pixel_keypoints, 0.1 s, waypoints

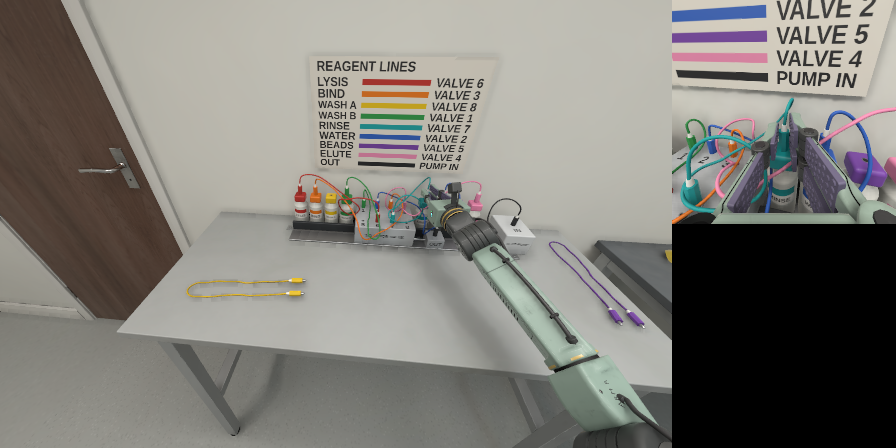R 276 -91 744, -8 -52 85, 100 -6 6, 13. Base. Head 6 36. Camera 1363, 0 -81 -58

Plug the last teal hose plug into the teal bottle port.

R610481497584454498600452498 B500500500 E500501
